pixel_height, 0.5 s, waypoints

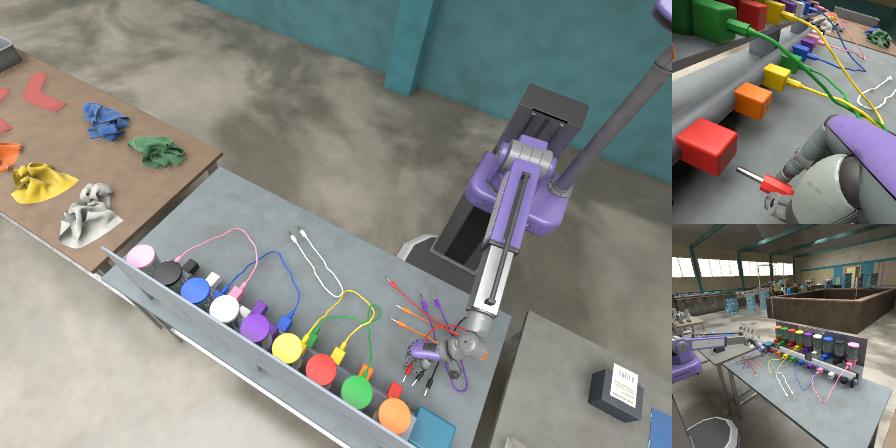R 318 1253 287, -21 91 -35, -87 -1 50, 0, tips 16 39 123, 16 63 122, 7 33 70, -8 29 63, -17 31 56. Base. Camera 1309, 5 83 56, 100 -6 0

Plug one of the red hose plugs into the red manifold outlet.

R406368056501498499500t502520491i503484496m500500499r499500499l501500501
